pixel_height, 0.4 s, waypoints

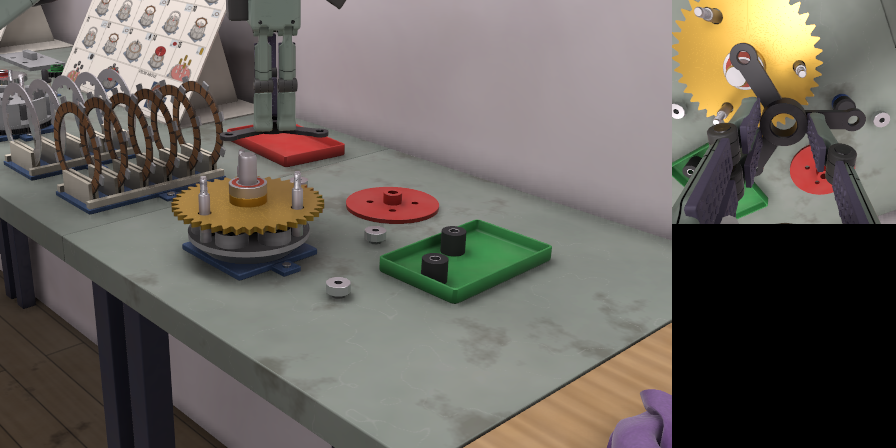R -68 262 988, -1 100 0, -20 0 98, 36. Base. Camera 417, 1 38 93, 100 -1 0

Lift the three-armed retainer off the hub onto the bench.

R334101126501500499489 B500500500
